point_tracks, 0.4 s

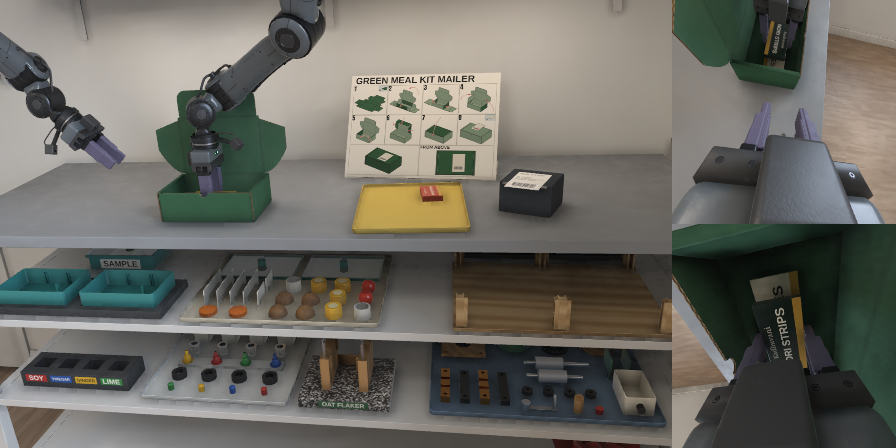R -309 -74 1569, 7 93 36, 16 -37 91, 54. L -547 -159 1540, 74 66 13, -17 37 -91, 37. Base. Camera 534, -6 -93 -36
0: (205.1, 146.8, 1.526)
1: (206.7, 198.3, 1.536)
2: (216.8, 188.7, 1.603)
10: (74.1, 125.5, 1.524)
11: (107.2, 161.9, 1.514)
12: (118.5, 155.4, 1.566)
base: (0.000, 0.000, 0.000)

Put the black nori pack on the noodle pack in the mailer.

0: (206.2, 151.9, 1.531)
1: (206.5, 204.4, 1.532)
2: (219.0, 192.3, 1.616)
10: (74.1, 125.6, 1.524)
11: (107.2, 161.9, 1.514)
12: (118.5, 155.5, 1.566)
